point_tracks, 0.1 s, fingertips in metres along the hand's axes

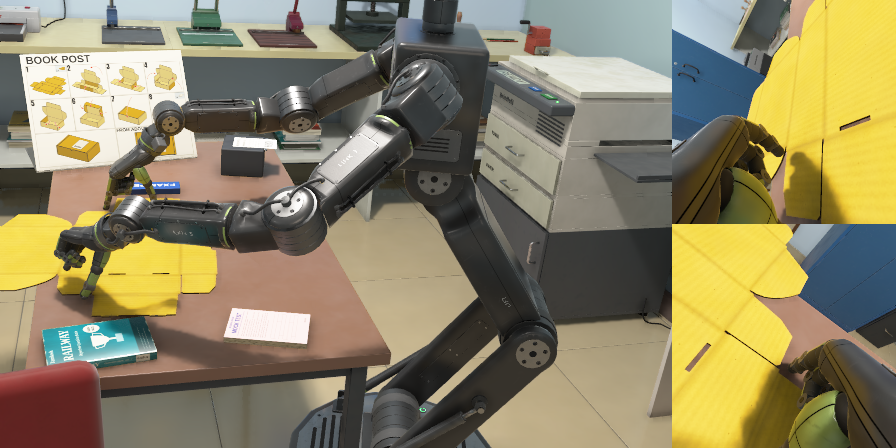R -473 -47 1860, 1 90 43, -99 7 -13, 66, tips 15 -7 124, 14 103 124, 6 44 74, -10 40 66, -22 39 60. L -485 101 1509, -46 84 30, 58 53 -62, 50, tips 13 -2 124, 15 -91 125, 6 -43 74, -10 -40 67, -21 -39 59. Base. Camera 762, 8 -91 -40
0: (123.4, 153.9, 1.808)
1: (148.7, 201.5, 1.865)
2: (110.8, 204.1, 1.854)
3 thumb: (0.015, -0.007, 0.124)
4 index: (0.014, 0.103, 0.124)
5 middle: (0.006, 0.044, 0.074)
6 ring: (-0.010, 0.040, 0.066)
7 little: (-0.022, 0.039, 0.060)
10: (99.6, 223.3, 1.473)
11: (83.1, 288.0, 1.487)
12: (68.9, 266.4, 1.530)
13 thumb: (0.013, -0.002, 0.124)
14 index: (0.015, -0.091, 0.125)
15 middle: (0.006, -0.043, 0.074)
16 ring: (-0.010, -0.040, 0.067)
17 little: (-0.021, -0.039, 0.059)
base: (0.000, 0.000, 0.000)

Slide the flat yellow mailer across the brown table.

0: (124.1, 155.4, 1.810)
1: (149.5, 202.7, 1.866)
2: (112.7, 205.6, 1.856)
4 index: (0.015, 0.099, 0.125)
5 middle: (0.006, 0.043, 0.075)
6 ring: (-0.010, 0.040, 0.065)
7 little: (-0.021, 0.039, 0.060)
10: (100.6, 225.0, 1.475)
11: (84.3, 289.4, 1.490)
12: (70.2, 268.0, 1.532)
13 thumb: (0.019, -0.003, 0.124)
15 middle: (0.006, -0.043, 0.075)
